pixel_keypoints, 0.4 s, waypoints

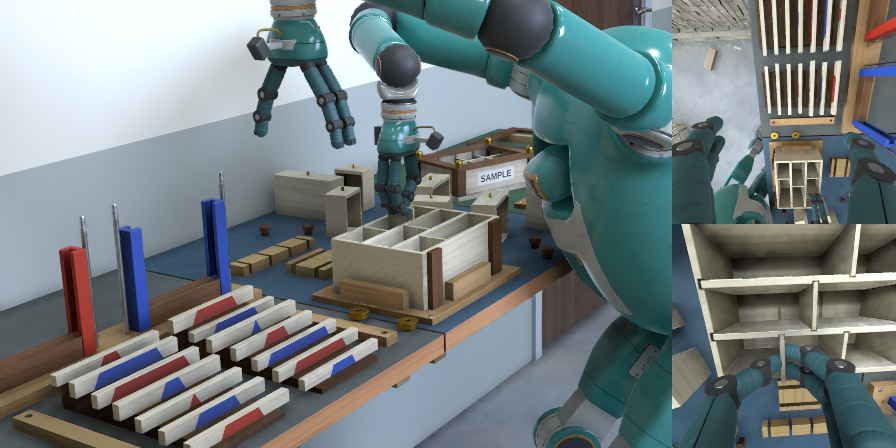R 109 -30 1852, 3 97 23, -59 21 -78, 0, tips 0 -9 144, 12 6 146, -12 6 146. L -46 -123 1454, 5 96 27, -75 -14 65, 126, tips 0 75 145, 12 -74 147, -12 -74 147. Base. Camera 598, -5 -96 -27

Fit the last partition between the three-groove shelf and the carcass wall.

R562388503566491503560494503t500526484i500479489m500479488 L459223500 B500500500
